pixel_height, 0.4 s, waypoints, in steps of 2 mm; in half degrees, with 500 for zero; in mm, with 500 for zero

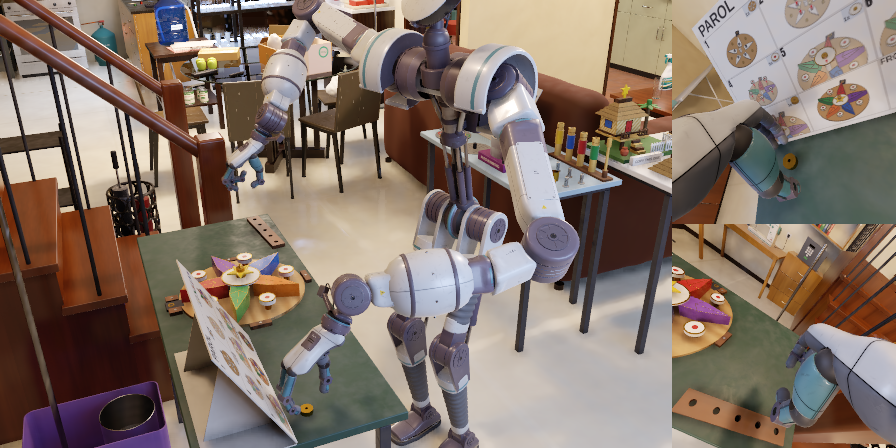R -333 854 2063, 0 100 -1, -93 0 -36, 23, tips 24 28 133, 25 89 135, 8 55 93. L -97 971 1158, 0 100 0, 79 -1 62, 64, tips 21 -11 153, 30 -95 155, 6 -97 154. Camera 1819, -1 43 90, 100 3 0

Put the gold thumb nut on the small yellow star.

R244188482500500500499t500500500i500500500m500500499 L306395423500500500483t500490499i500507499m500507500
